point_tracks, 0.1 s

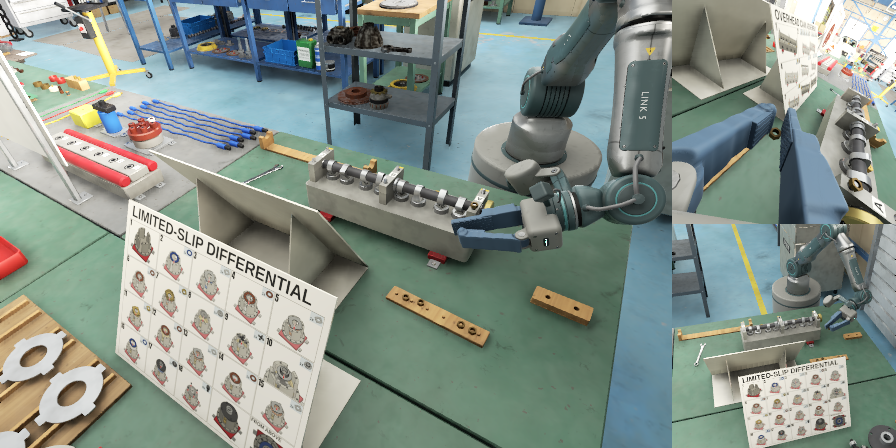R 218 9 687, -91 18 38, 16 -69 71, 12. Base. Camera 633, -7 -76 -64
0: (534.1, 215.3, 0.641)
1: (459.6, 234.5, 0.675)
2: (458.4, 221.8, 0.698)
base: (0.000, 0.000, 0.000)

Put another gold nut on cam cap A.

0: (540.5, 195.3, 0.668)
1: (467.9, 212.6, 0.706)
2: (467.3, 201.8, 0.727)
